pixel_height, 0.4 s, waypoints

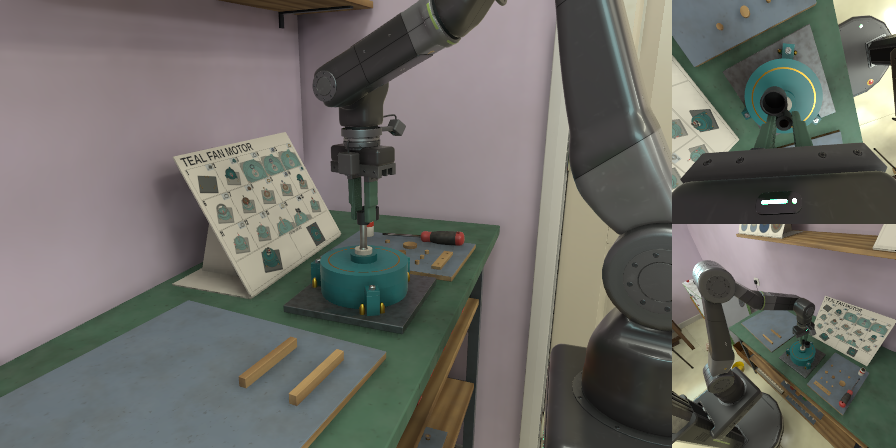R 42 239 877, 1 100 0, 71 -1 -70, 22. Base. Camera 403, -1 28 96, 100 3 0

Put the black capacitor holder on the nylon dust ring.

R362215161500500500479 B500500500
